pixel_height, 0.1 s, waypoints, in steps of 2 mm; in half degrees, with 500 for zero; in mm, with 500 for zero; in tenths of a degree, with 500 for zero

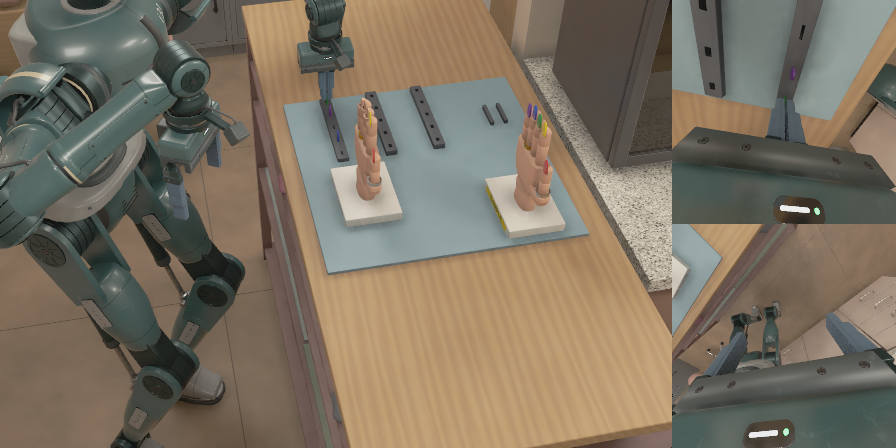R -207 996 1086, 0 100 0, -32 0 -95, 110. L -24 1290 1692, 0 100 1, -98 1 -20, 2. Base. Camera 2215, 0 70 71, 100 0 0

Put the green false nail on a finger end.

R197183610501500500500 L325085473499500500499 B500500500
